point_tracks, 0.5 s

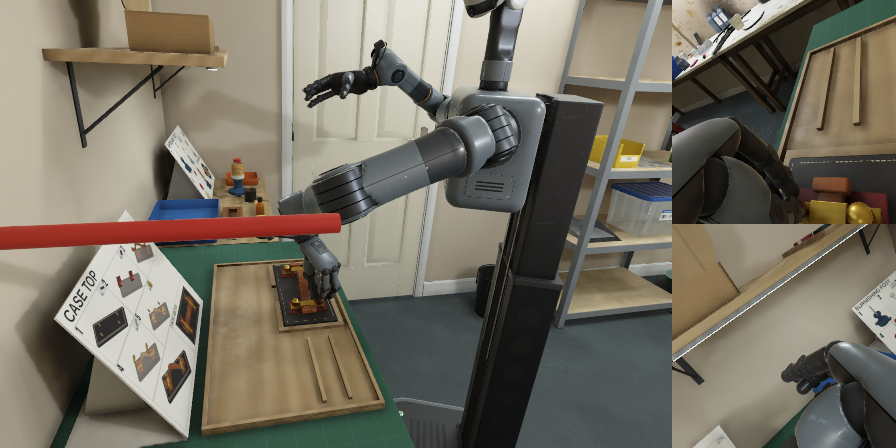R -29 -352 1131, -52 64 -56, -82 -20 53, 96, tips 17 -13 122, 29 106 123, 6 107 125, -18 107 121. L -43 174 1042, -4 93 37, -78 -26 57, 3, tips 22 -41 122, 24 -57 124, 6 -63 124, -13 -42 57. Base. Camera 1440, 5 -92 -38
0: (346.6, 73.9, 1.199)
1: (342.0, 94.2, 1.100)
2: (307.3, 92.4, 1.162)
3: (0.017, -0.013, 0.122)
4: (0.029, 0.106, 0.123)
5: (0.006, 0.107, 0.125)
6: (-0.018, 0.107, 0.121)
10: (319.3, 249.0, 0.998)
11: (314.3, 290.9, 1.048)
12: (321.3, 294.2, 1.035)
13: (0.022, -0.041, 0.122)
14: (0.024, -0.057, 0.124)
15: (0.006, -0.063, 0.124)
16: (-0.013, -0.042, 0.057)
base: (0.000, 0.000, 0.000)

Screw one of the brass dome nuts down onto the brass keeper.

0: (346.6, 73.9, 1.199)
1: (342.0, 94.2, 1.100)
2: (307.4, 92.4, 1.162)
10: (319.9, 249.6, 0.998)
11: (314.0, 293.7, 1.038)
12: (323.1, 292.4, 1.046)
13: (0.022, -0.039, 0.122)
14: (0.024, -0.058, 0.124)
15: (0.006, -0.061, 0.124)
